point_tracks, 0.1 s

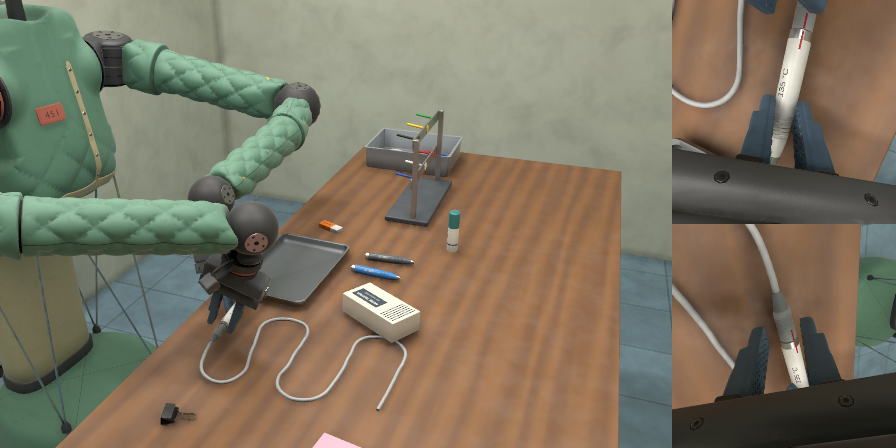R -203 173 1174, -32 80 51, -91 -41 9, 28. L -193 154 1255, 22 98 3, -90 19 38, 17. Camera 1530, -1 -89 -45
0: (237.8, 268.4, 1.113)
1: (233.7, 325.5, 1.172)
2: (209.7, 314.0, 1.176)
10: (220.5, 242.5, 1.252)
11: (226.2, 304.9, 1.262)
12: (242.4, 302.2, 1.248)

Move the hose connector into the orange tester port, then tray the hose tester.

0: (237.8, 268.3, 1.113)
1: (233.8, 325.3, 1.172)
2: (209.7, 313.9, 1.176)
10: (220.4, 242.4, 1.253)
11: (230.0, 304.2, 1.259)
12: (238.8, 302.6, 1.252)
